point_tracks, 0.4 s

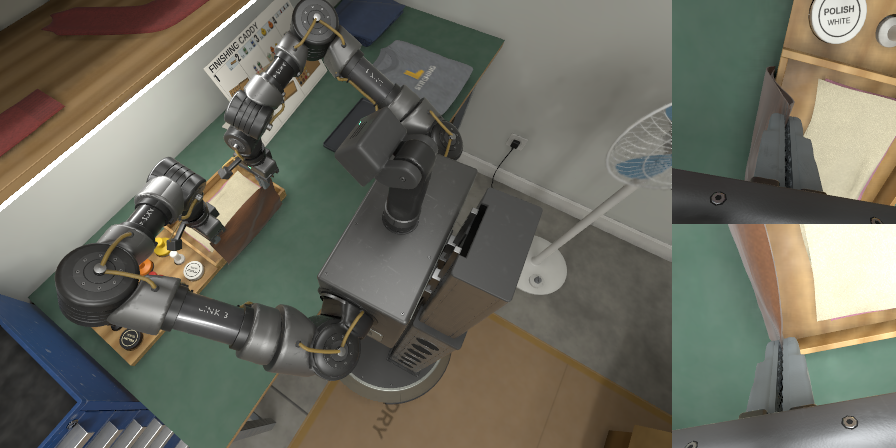R -204 -116 1010, 4 45 89, -82 -50 29, 2. L -321 37 936, 5 46 89, -82 -49 29, 2. Base. Camera 958, -4 -45 -89
0: (252.8, 156.2, 0.903)
1: (266.2, 184.1, 1.006)
2: (260.3, 180.5, 1.013)
10: (195.3, 215.4, 0.830)
11: (210.3, 234.8, 0.940)
12: (216.3, 239.0, 0.933)
base: (0.000, 0.000, 0.000)

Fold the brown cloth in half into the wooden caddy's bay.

0: (244.4, 154.8, 0.929)
1: (258.0, 181.9, 1.034)
2: (252.8, 178.8, 1.039)
10: (188.2, 212.2, 0.857)
11: (203.7, 231.6, 0.967)
12: (209.0, 235.2, 0.961)
